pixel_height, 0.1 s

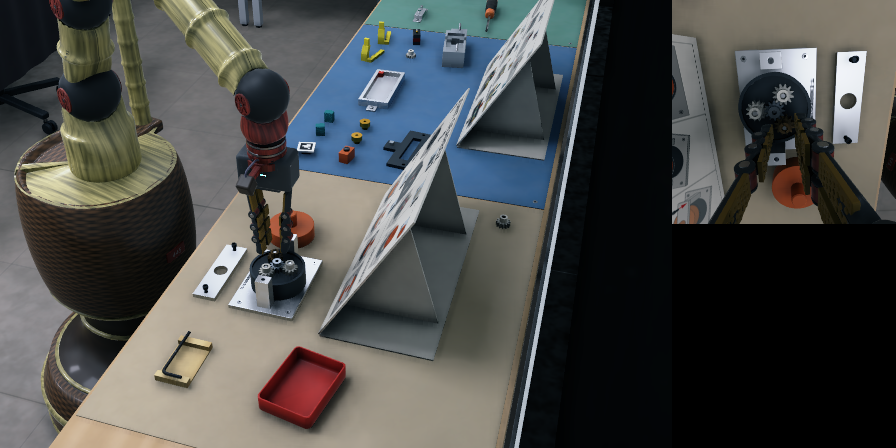R -124 848 1088, 0 100 0, -95 0 31, 26. Base. Camera 933, -1 60 80, 100 2 0

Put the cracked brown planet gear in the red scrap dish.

R274244073
